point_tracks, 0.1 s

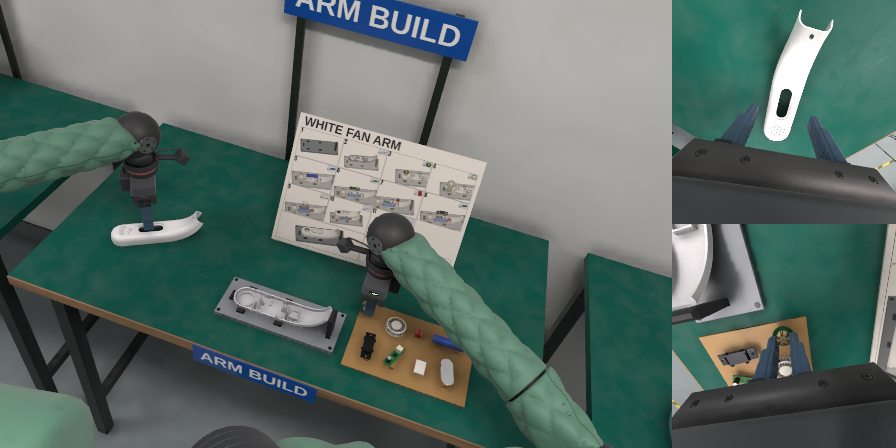R 73 171 1174, -13 71 69, 28 -64 71, 16. L -413 -26 1236, -13 71 69, 26 70 -67, 70. Base. Camera 964, 13 -71 -69
0: (380.7, 267.2, 1.091)
1: (367.8, 311.5, 1.161)
2: (371.8, 298.5, 1.187)
10: (141.0, 168.7, 1.153)
11: (147.6, 225.6, 1.206)
12: (146.2, 197.7, 1.266)
base: (0.000, 0.000, 0.000)

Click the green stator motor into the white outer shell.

0: (364.3, 254.1, 1.068)
1: (353.3, 297.2, 1.143)
2: (355.7, 290.0, 1.158)
10: (140.9, 168.7, 1.153)
11: (147.5, 225.5, 1.206)
12: (146.1, 197.7, 1.266)
